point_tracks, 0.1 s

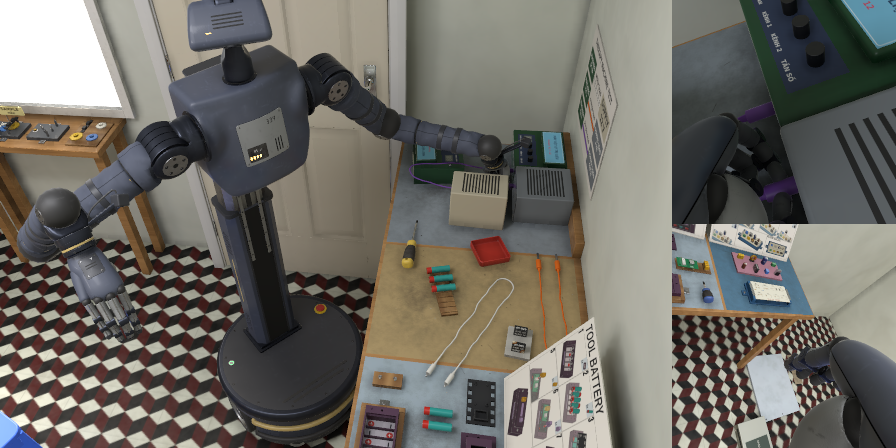R -402 162 1165, 7 73 68, 59 52 -62, 96, tips 15 -12 123, 21 106 124, 4 106 125, -13 107 122, -28 104 102. L 538 -110 1934, 38 83 40, -13 48 -87, 0, tips 15 -36 105, 18 -58 108, 6 -45 63, -10 -43 56, -22 -42 51. Base. Camera 1311, -7 -73 -68
0: (100.2, 265.6, 1.083)
1: (110.3, 290.7, 1.201)
2: (133.4, 328.3, 1.129)
3: (0.015, -0.012, 0.123)
4: (0.021, 0.106, 0.124)
5: (0.004, 0.106, 0.125)
6: (-0.013, 0.107, 0.122)
7: (-0.028, 0.104, 0.102)
10: (496.9, 154.0, 1.886)
11: (507.7, 189.2, 1.926)
12: (507.0, 186.3, 1.943)
13: (0.015, -0.036, 0.105)
14: (0.018, -0.058, 0.108)
15: (0.006, -0.045, 0.063)
16: (-0.010, -0.043, 0.056)
17: (-0.022, -0.042, 0.051)
base: (0.000, 0.000, 0.000)

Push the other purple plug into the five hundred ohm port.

0: (101.8, 265.6, 1.083)
1: (111.7, 290.7, 1.201)
2: (134.8, 328.4, 1.129)
10: (497.5, 153.8, 1.886)
11: (508.5, 188.9, 1.925)
12: (507.8, 186.2, 1.942)
13: (0.021, -0.058, 0.091)
14: (0.023, -0.036, 0.092)
17: (-0.021, -0.042, 0.051)
